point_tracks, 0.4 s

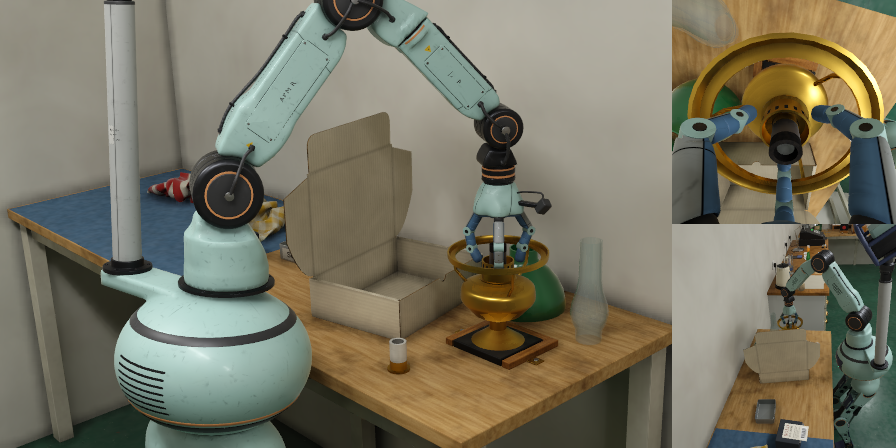R 300 65 1794, 6 95 31, -93 16 -33, 70, tips 0 -43 147, 37 22 146, -37 22 146. Base. Camera 1592, -5 -95 -31
0: (497.6, 195.6, 1.757)
1: (519.2, 253.8, 1.809)
2: (476.2, 262.3, 1.780)
3: (0.000, -0.043, 0.147)
4: (0.037, 0.022, 0.146)
5: (-0.037, 0.022, 0.146)
base: (0.000, 0.000, 0.000)

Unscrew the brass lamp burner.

0: (497.2, 198.1, 1.759)
1: (517.0, 256.6, 1.809)
2: (478.0, 264.4, 1.782)
3: (0.000, -0.037, 0.147)
4: (0.032, 0.019, 0.147)
5: (-0.032, 0.019, 0.147)
